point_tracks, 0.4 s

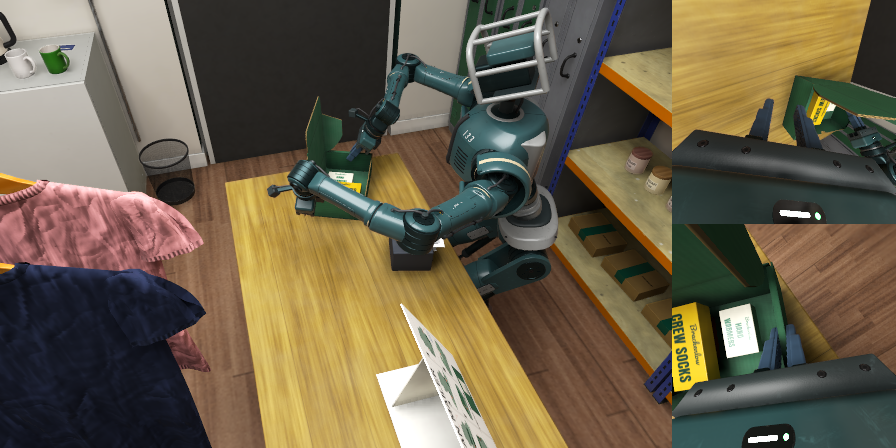R 51 -230 1692, -53 55 65, 15 -69 70, 9. L -70 -52 1393, 3 30 95, 13 -95 29, 30. Base. Camera 1884, -2 -71 -70
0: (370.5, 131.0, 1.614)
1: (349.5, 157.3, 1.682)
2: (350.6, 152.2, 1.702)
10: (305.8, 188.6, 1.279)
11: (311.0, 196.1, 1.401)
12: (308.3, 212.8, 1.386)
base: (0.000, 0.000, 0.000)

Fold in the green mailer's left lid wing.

0: (370.4, 131.0, 1.614)
1: (349.5, 157.1, 1.682)
2: (350.5, 152.4, 1.701)
10: (288.7, 182.5, 1.307)
11: (297.5, 189.1, 1.429)
12: (294.9, 205.7, 1.416)
